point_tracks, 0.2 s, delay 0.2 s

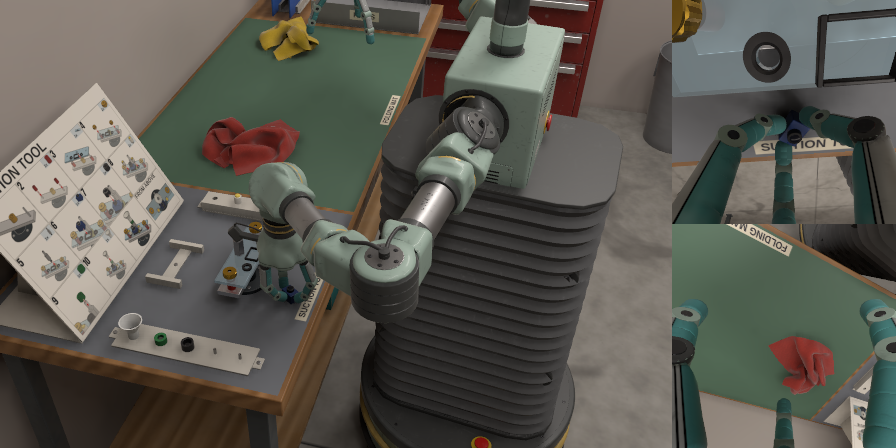R 24 -446 1717, 0 78 62, -36 58 -73, 142, tips 0 -82 147, 71 41 147, -71 41 147. L -92 124 1383, 1 78 63, -17 -62 77, 21, tips 0 25 146, 5 -3 146, -21 -13 146. Base. Camera 1784, 0 -78 -63
0: (345.6, -27.8, 1.642)
1: (357.7, 11.1, 1.776)
2: (332.3, 39.5, 1.659)
3: (0.000, -0.082, 0.147)
4: (0.071, 0.041, 0.147)
5: (-0.071, 0.041, 0.147)
10: (281.0, 240.9, 1.308)
11: (283.1, 283.6, 1.399)
12: (285.9, 299.3, 1.367)
13: (0.000, 0.025, 0.146)
14: (0.005, -0.003, 0.146)
15: (-0.021, -0.013, 0.146)
base: (0.000, 0.000, 0.000)

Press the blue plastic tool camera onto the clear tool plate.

0: (345.7, -27.8, 1.642)
1: (357.7, 11.1, 1.776)
2: (332.4, 39.5, 1.658)
10: (280.8, 239.1, 1.305)
11: (283.5, 285.5, 1.389)
12: (285.1, 294.1, 1.371)
13: (0.000, 0.015, 0.143)
14: (-0.004, 0.002, 0.140)
15: (-0.009, -0.006, 0.142)
